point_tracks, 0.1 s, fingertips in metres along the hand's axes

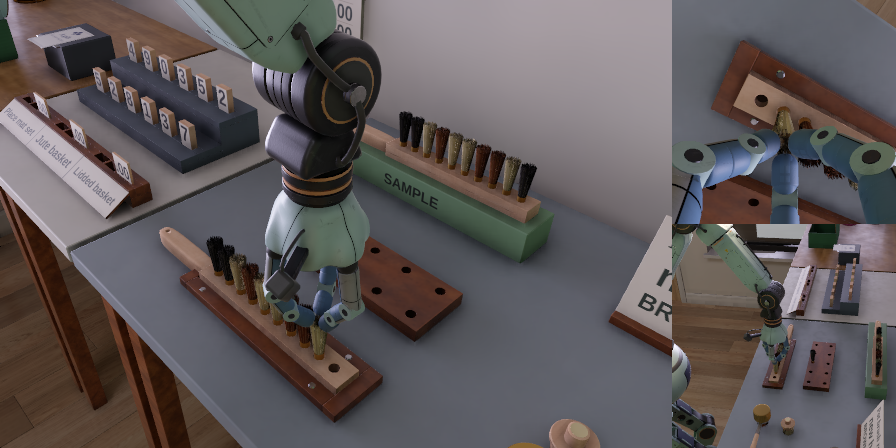R -17 89 586, -1 80 60, -69 -44 58, 7, tips 0 -12 146, 10 6 146, -9 6 146. Base. Camera 507, 1 -80 -60
0: (316.9, 215.3, 0.514)
1: (327.0, 318.5, 0.578)
2: (308.9, 304.3, 0.594)
3 thumb: (0.000, -0.012, 0.146)
4 index: (0.010, 0.006, 0.146)
5 middle: (-0.009, 0.006, 0.146)
base: (0.000, 0.000, 0.000)

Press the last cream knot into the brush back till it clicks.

0: (316.7, 230.1, 0.524)
1: (323.6, 328.3, 0.590)
2: (310.5, 317.8, 0.602)
3 thumb: (0.000, -0.011, 0.145)
4 index: (0.009, 0.005, 0.145)
5 middle: (-0.008, 0.004, 0.145)
